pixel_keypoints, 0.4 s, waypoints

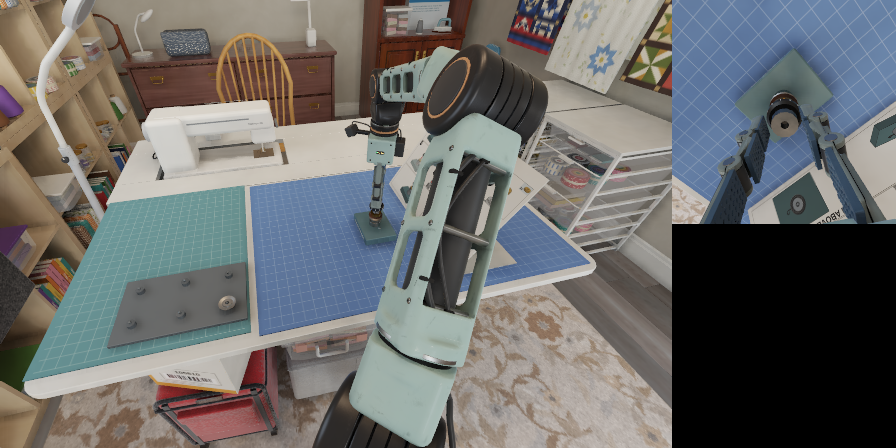R 110 -76 822, 1 74 67, 23 -65 72, 37. Base. Camera 615, 0 -75 -66

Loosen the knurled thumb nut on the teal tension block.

R544396500541463508540450494 B500500500
